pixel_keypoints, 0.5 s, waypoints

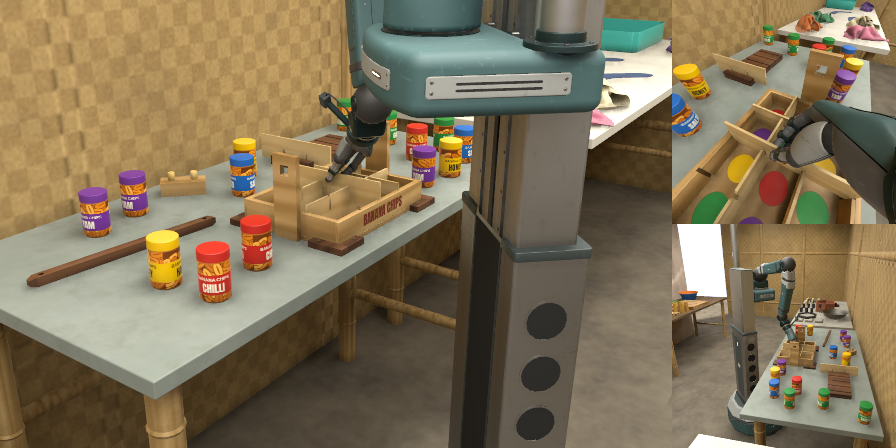R -5 -100 1570, -56 71 43, 49 -14 86, 0, tips 16 38 125, 22 50 121, 5 51 122. Base. Camera 572, -1 -93 -37

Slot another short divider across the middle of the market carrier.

R530377505494442505499441505t503529488i497485492m500492496 B500500500
